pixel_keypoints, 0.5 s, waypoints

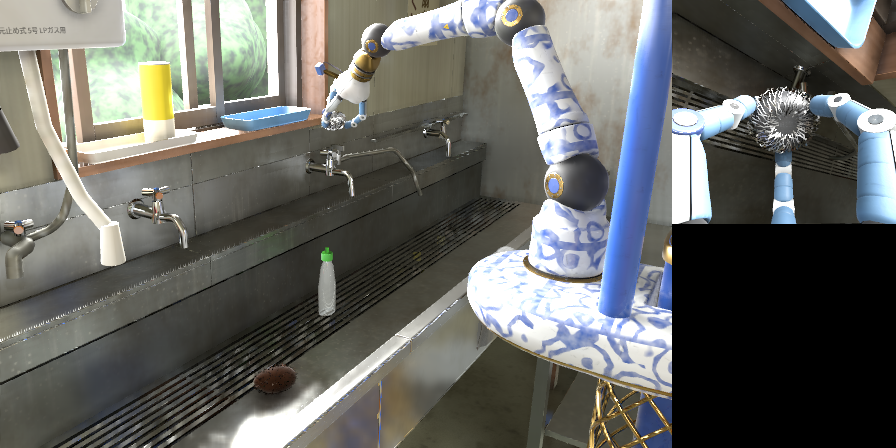R -1 -273 1588, -39 57 72, 61 -43 67, 56, tips 0 -38 146, 32 17 146, -30 17 146. Camera 716, 0 -95 -31

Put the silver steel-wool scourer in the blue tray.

R488249513459301513469285508t500507498i493493498m505496499
